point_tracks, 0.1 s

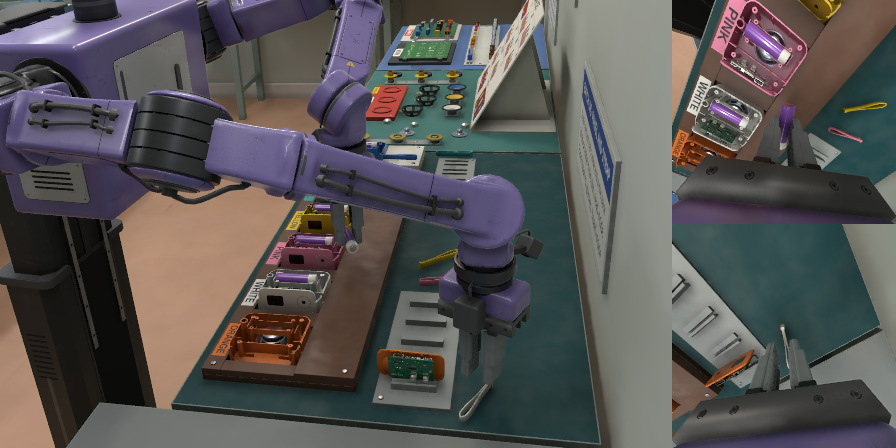R 177 174 915, 6 89 45, 80 23 -56, 18. L 19 16 1153, 6 89 45, 98 -15 16, 16. Base. Camera 618, -6 -89 -44
0: (483.3, 281.1, 0.861)
1: (466.1, 360.5, 0.925)
2: (494.5, 370.8, 0.904)
10: (342.5, 160.9, 1.099)
11: (358.5, 231.6, 1.156)
12: (335.8, 235.1, 1.150)
base: (0.000, 0.000, 0.000)

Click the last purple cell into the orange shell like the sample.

0: (482.5, 287.8, 0.866)
1: (466.1, 366.6, 0.930)
2: (494.3, 376.9, 0.908)
10: (310.4, 179.2, 1.043)
11: (322.2, 252.6, 1.101)
12: (311.4, 257.3, 1.090)
